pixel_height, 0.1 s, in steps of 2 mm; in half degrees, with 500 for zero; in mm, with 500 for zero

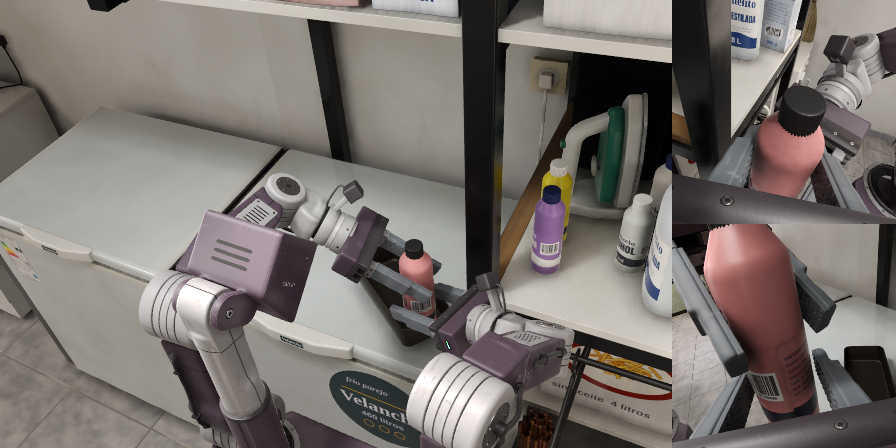R 7 854 738, -66 32 69, 72 0 69, 60. L 32 790 722, 81 50 -29, -33 0 -94, 50. Camera 2102, -10 67 74, 99 14 0

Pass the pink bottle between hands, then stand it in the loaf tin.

R412300624500500500517 L426279657500500500490
